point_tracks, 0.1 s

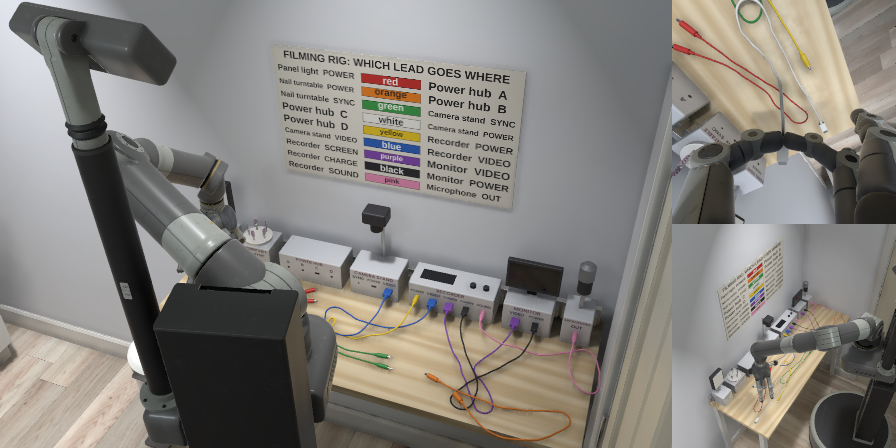R -307 95 1868, -1 77 63, -84 34 -43, 0, tips 0 -12 158, 30 96 176, 0 8 160, -30 95 176. Base. Camera 1312, -6 -81 -59
0: (213.8, 223.7, 1.793)
1: (221.6, 257.6, 1.873)
2: (214.7, 260.3, 1.864)
3: (0.000, -0.012, 0.158)
4: (0.030, 0.096, 0.176)
5: (0.000, 0.008, 0.160)
6: (-0.030, 0.095, 0.176)
base: (0.000, 0.000, 0.000)

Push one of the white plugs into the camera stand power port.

0: (230.4, 220.1, 1.754)
1: (238.6, 255.1, 1.833)
2: (231.3, 257.4, 1.827)
3: (0.000, -0.004, 0.153)
4: (0.030, 0.095, 0.176)
5: (0.000, -0.006, 0.151)
